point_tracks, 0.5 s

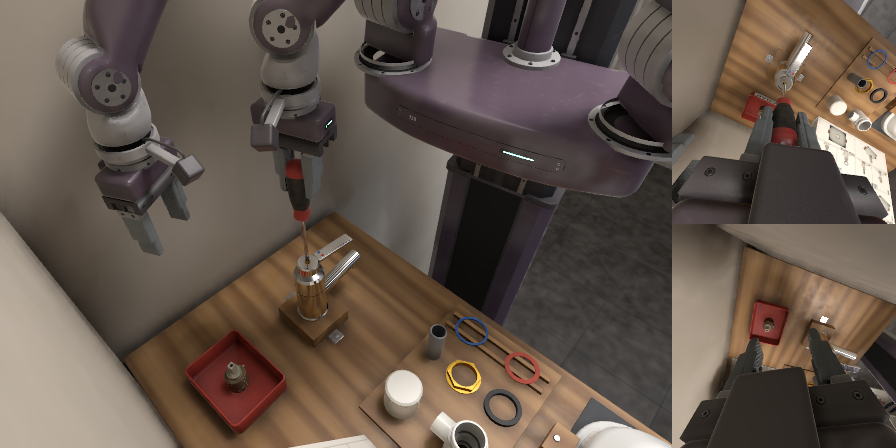R -237 5 604, 3 70 71, 28 -69 67, 58. L -50 -58 608, 2 70 71, 90 29 -32, 29. Base. Camera 725, -3 -70 -71
0: (133.7, 156.8, 0.519)
1: (148.2, 247.4, 0.578)
2: (179.1, 208.2, 0.631)
10: (291.4, 104.6, 0.523)
11: (314.8, 186.4, 0.600)
12: (284.2, 177.2, 0.616)
base: (0.000, 0.000, 0.000)

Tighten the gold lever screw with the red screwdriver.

0: (133.6, 157.0, 0.519)
1: (148.0, 247.6, 0.578)
2: (179.0, 208.3, 0.631)
10: (293.2, 101.8, 0.516)
11: (303.0, 184.4, 0.595)
12: (299.2, 175.6, 0.608)
